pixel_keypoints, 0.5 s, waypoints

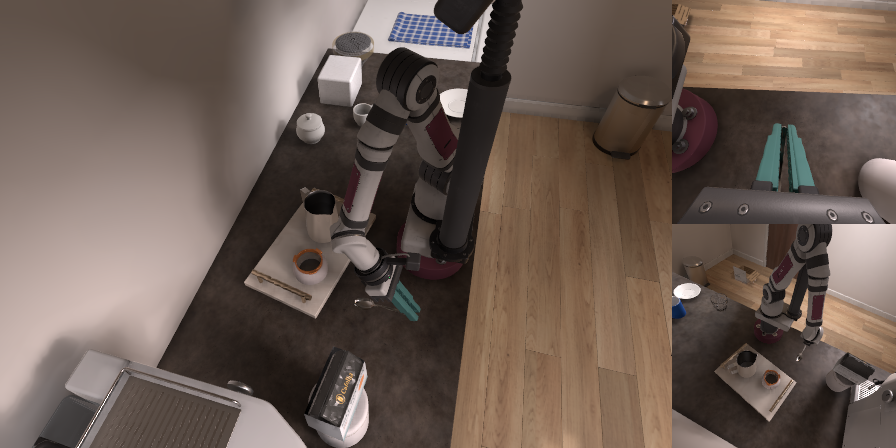R 157 178 888, 56 64 53, -34 76 -56, 8. Camera 928, -7 -61 -79

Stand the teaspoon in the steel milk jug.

R512473521552541453546551462
